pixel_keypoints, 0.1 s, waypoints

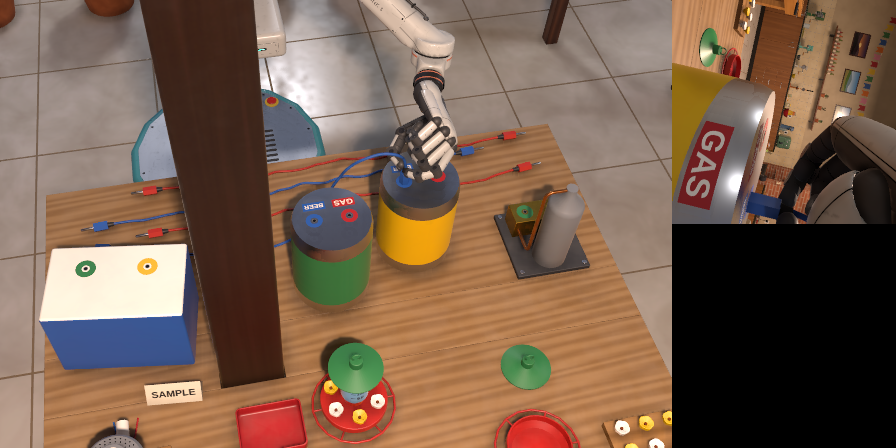R 131 -102 1704, -66 75 -9, 65 51 -56, 0, tips 21 54 152, 27 78 156, 9 62 95, -14 58 84, -30 58 76. Base. Camera 1563, 1 -61 -79

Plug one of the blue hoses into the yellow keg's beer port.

R598365504557425504563432505t504505498i501492496m500500500r499500500l500499500 B500500500
